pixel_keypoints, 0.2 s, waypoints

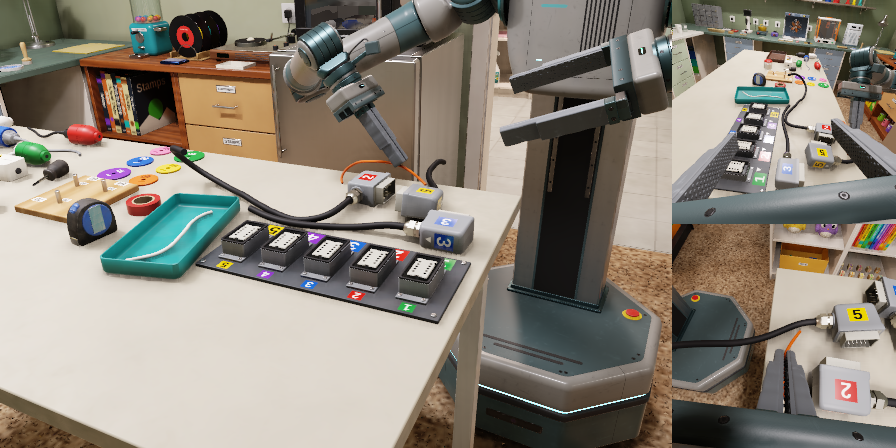R 120 -127 1124, 58 81 6, -48 40 -78, 3. L 234 -152 757, -84 18 51, 30 -63 72, 128. Camera 436, -4 -90 -44

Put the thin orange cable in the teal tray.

R517283473555361467551365471 L778282500682286500673368500
